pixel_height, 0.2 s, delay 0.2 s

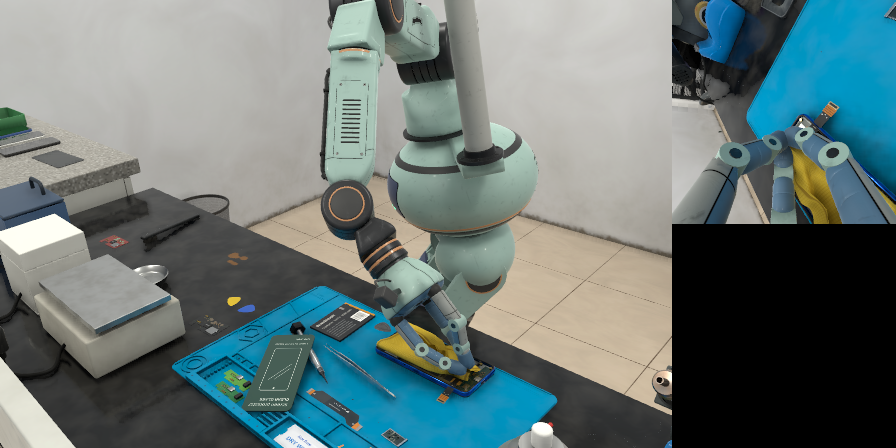R 127 516 679, 54 65 -54, -46 76 46, 0, tips 0 -3 147, 7 4 150, -7 4 150. Camera 557, -3 42 91, 100 7 0

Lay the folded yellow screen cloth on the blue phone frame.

R462363034499501500506t500511494i481490489m518490489
